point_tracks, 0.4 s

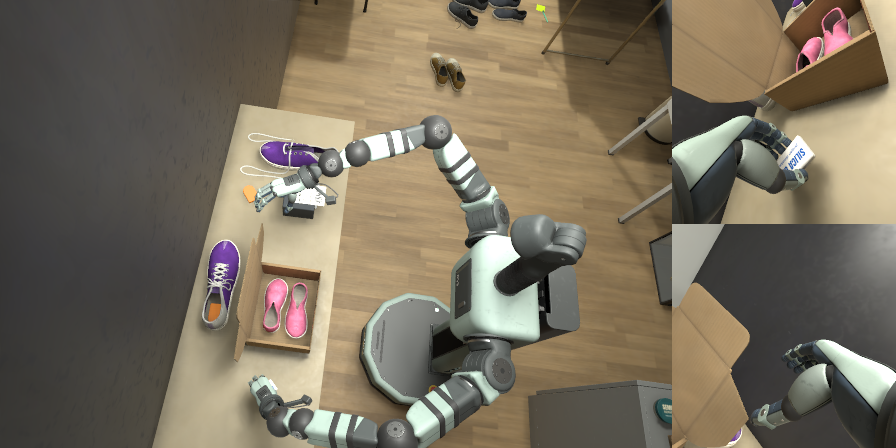R -170 -41 1213, -47 65 60, -82 -7 -57, 72, tips 12 -3 104, 18 81 105, 3 81 106, -10 82 102. L -201 477 1291, -9 40 91, 60 75 -27, 33, tips 13 -15 104, 18 -61 105, 3 -61 105, -11 -60 102. Base. Camera 2364, 9 -40 -91
0: (290.5, 176.5, 1.141)
1: (287.1, 209.4, 1.239)
2: (256.6, 206.3, 1.187)
3: (0.012, -0.003, 0.104)
4: (0.018, 0.081, 0.105)
5: (0.003, 0.081, 0.106)
6: (-0.010, 0.082, 0.102)
10: (263.4, 385.6, 1.181)
11: (270.7, 396.1, 1.284)
12: (260.4, 380.5, 1.298)
13: (0.013, -0.015, 0.104)
14: (0.018, -0.061, 0.105)
15: (0.003, -0.061, 0.105)
16: (-0.011, -0.060, 0.102)
base: (0.000, 0.000, 0.000)

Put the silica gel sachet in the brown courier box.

0: (290.6, 176.4, 1.141)
1: (287.3, 209.4, 1.239)
2: (256.7, 206.3, 1.187)
3: (0.012, -0.002, 0.104)
4: (0.018, 0.082, 0.105)
10: (265.9, 365.0, 1.136)
11: (272.7, 374.7, 1.242)
12: (263.3, 364.6, 1.250)
13: (0.013, -0.024, 0.102)
14: (0.018, -0.056, 0.104)
15: (0.003, -0.058, 0.105)
